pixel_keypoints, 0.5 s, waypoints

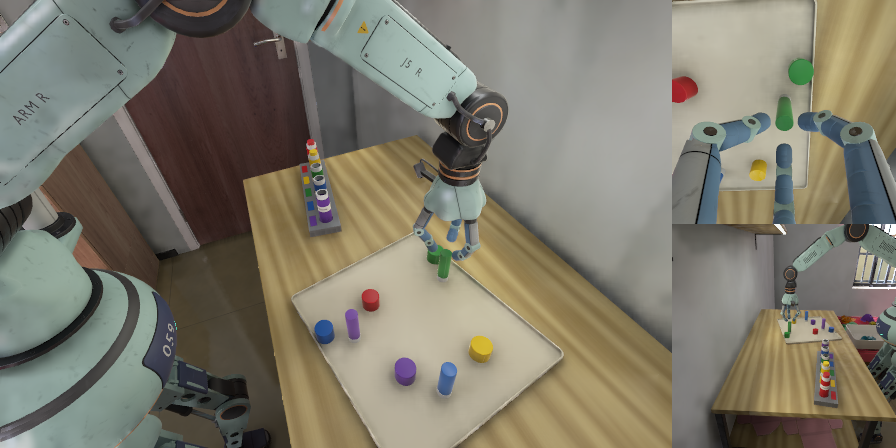R 203 37 609, 11 75 66, 99 -5 -10, 33, tips 0 -24 146, 21 12 146, -21 13 146. Base. Camera 551, -11 -75 -66

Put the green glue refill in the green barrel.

R616468529597543525619542527t500507500i496497500m506496500 B500500500
